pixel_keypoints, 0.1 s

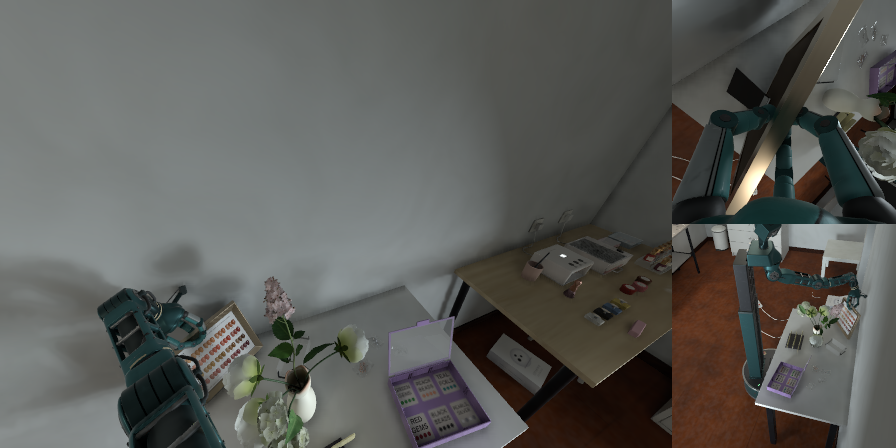R -410 339 672, 48 69 55, 72 5 -69, 4, tips 0 -19 151, 5 3 151, -5 3 151. Base. Head -34 31. Camera 856, 0 -85 -52

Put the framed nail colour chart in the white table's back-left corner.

R328640499361664503365670493t500514492i485491486m515491486 B500500500
